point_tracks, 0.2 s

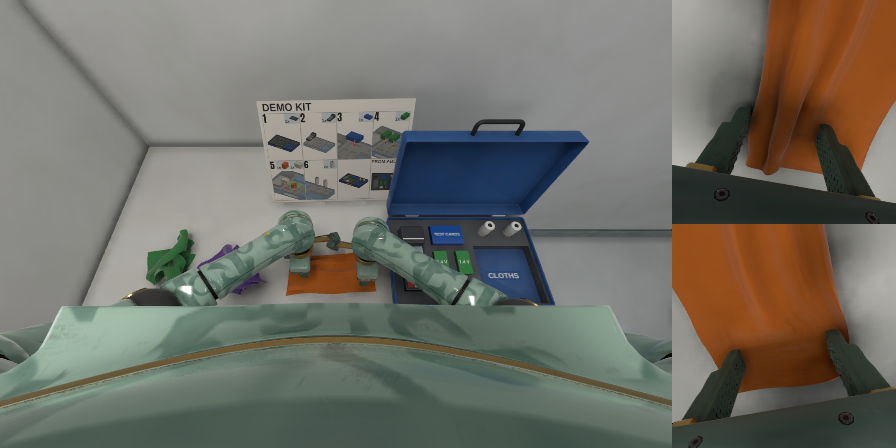R 75 126 744, 1 46 89, 0 -89 46, 73. L -88 112 752, -1 46 89, 0 89 -46, 59. Base. Head 0 63. Camera 734, 0 -45 -89
0: (365.8, 252.5, 0.637)
1: (362.4, 284.1, 0.723)
2: (361.0, 252.3, 0.765)
10: (299.4, 246.1, 0.645)
11: (303.2, 275.8, 0.734)
12: (304.8, 249.3, 0.770)
base: (0.000, 0.000, 0.000)
head: (-0.001, 1.100)

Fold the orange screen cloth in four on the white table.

0: (365.8, 251.9, 0.641)
1: (362.5, 284.4, 0.725)
2: (361.0, 250.3, 0.770)
10: (298.7, 245.2, 0.648)
11: (302.6, 275.4, 0.736)
12: (304.2, 247.3, 0.774)
base: (0.000, 0.000, -0.001)
